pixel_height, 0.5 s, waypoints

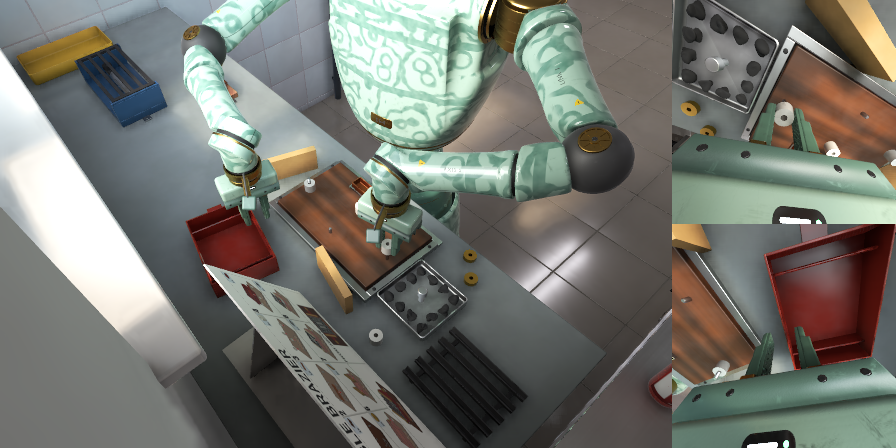R -206 745 624, -1 100 1, -89 -1 -45, 30. L 62 758 547, 0 100 0, -81 0 58, 24. Base. Camera 828, -4 78 62, 100 5 0

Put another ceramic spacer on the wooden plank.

R255214083 L386250047500500500476 B500500500
